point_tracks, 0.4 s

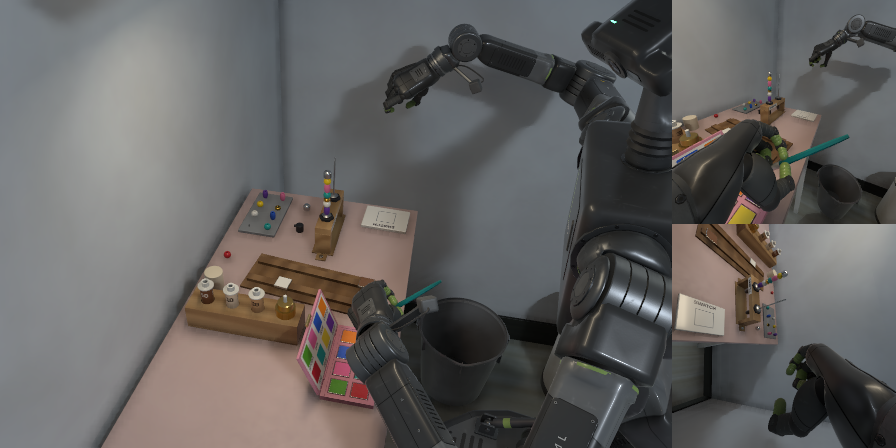R 153 -281 1378, -29 43 85, -85 30 -44, 23, tips 16 21 106, 17 73 107, 6 44 74, -10 40 66, -22 39 60. L 110 155 1028, 47 24 85, 50 71 -49, 0, tips 18 -36 106, 22 -54 108, 7 -45 62, -10 -43 56, -22 -42 51. Base. Camera 824, 3 -80 -60
0: (417.3, 77.2, 1.276)
1: (403.8, 107.2, 1.388)
2: (390.0, 110.8, 1.369)
3: (0.016, 0.021, 0.106)
4: (0.017, 0.073, 0.107)
5: (0.006, 0.044, 0.074)
6: (-0.010, 0.040, 0.066)
7: (-0.022, 0.039, 0.060)
10: (367.2, 298.7, 0.926)
11: (397.8, 311.5, 1.023)
12: (391.7, 302.9, 1.033)
13: (0.018, -0.036, 0.106)
14: (0.022, -0.054, 0.108)
15: (0.007, -0.045, 0.062)
16: (-0.010, -0.043, 0.056)
17: (-0.022, -0.042, 0.051)
base: (0.000, 0.000, 0.000)

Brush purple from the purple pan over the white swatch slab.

0: (417.4, 77.0, 1.275)
1: (403.9, 107.0, 1.387)
2: (390.1, 110.7, 1.368)
4: (0.016, 0.073, 0.107)
6: (-0.010, 0.041, 0.066)
7: (-0.021, 0.039, 0.060)
10: (371.5, 277.6, 0.953)
11: (400.8, 291.9, 1.050)
12: (394.9, 283.8, 1.060)
13: (0.019, -0.043, 0.103)
14: (0.021, -0.047, 0.103)
